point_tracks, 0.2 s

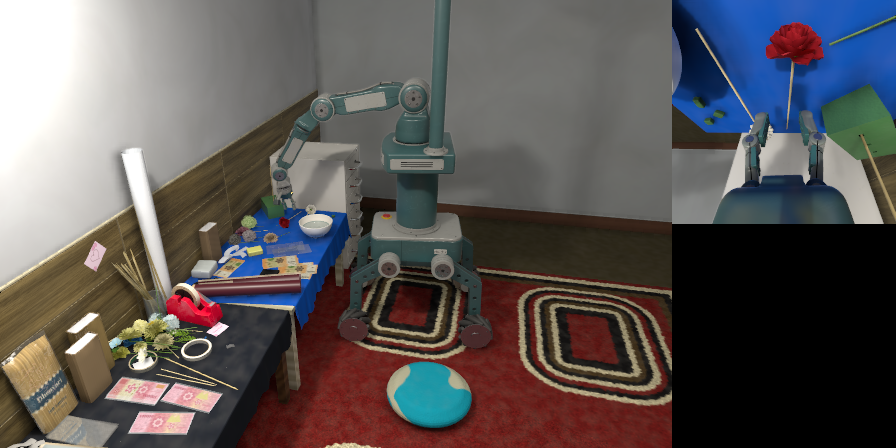R -215 -77 2319, 17 76 62, -95 -5 32, 32. Base. Camera 1034, -4 -90 -44
0: (282.8, 185.4, 2.244)
1: (293.9, 206.6, 2.311)
2: (283.6, 206.1, 2.327)
base: (0.000, 0.000, 0.000)

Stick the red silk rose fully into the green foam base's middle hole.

0: (282.2, 186.3, 2.250)
1: (292.0, 208.2, 2.315)
2: (282.1, 206.8, 2.333)
